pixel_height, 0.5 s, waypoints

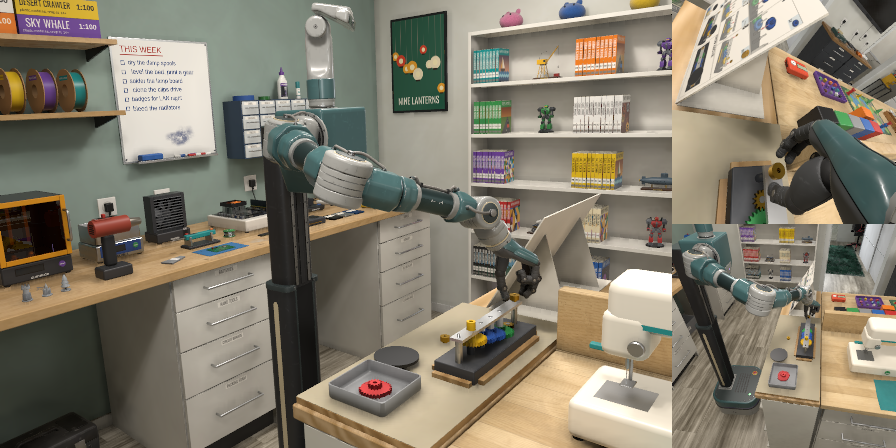R 384 430 1222, -2 100 0, 96 2 28, 32, tips 15 23 124, 24 71 125, 6 71 125, -10 40 66, -21 39 59. Base. Camera 550, -1 20 98, 100 5 0

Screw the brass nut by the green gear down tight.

R515290122501421499500t500500500i500500500m500500500r500500500l500500500 B500500501
